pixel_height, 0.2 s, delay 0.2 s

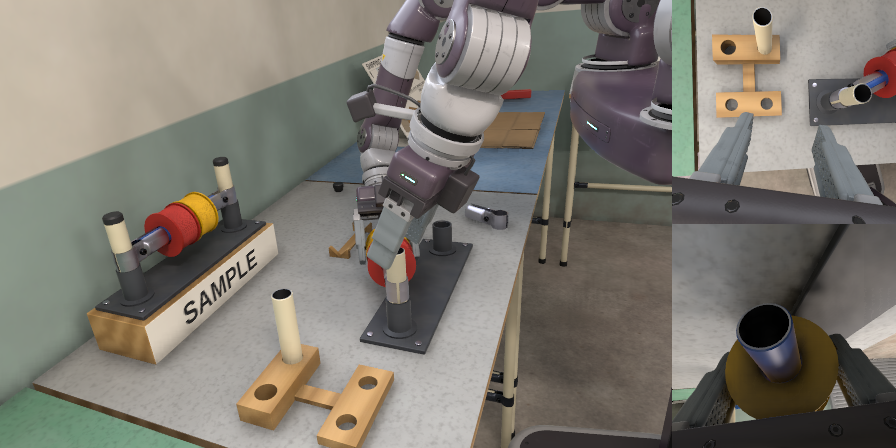R 49 422 790, -2 73 -68, 100 1 -1, 81. L 43 260 515, -34 90 26, 59 -1 81, 56. Base. Camera 476, -4 41 91, 99 10 0

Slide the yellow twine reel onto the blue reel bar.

R388254053500500500490 L397240216 B500500500
